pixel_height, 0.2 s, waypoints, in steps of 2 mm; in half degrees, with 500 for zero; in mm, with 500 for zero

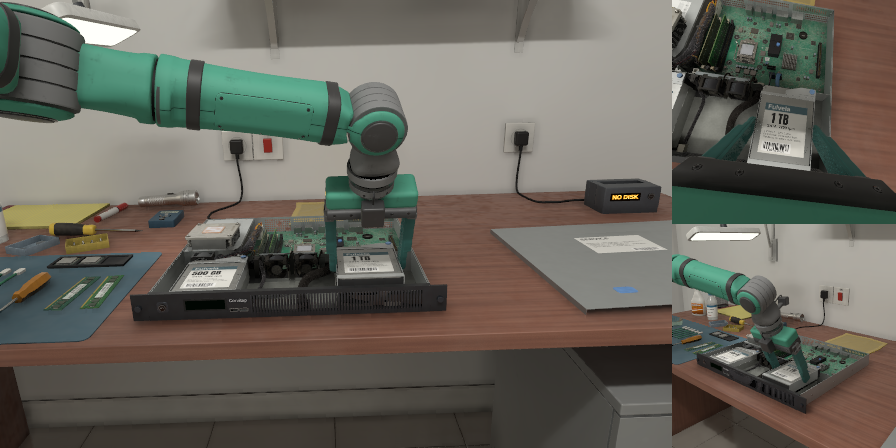R 44 307 770, -1 89 46, 100 0 2, 101. Camera 1126, -1 30 95, 100 3 0

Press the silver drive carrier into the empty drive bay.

R366264405500500500490
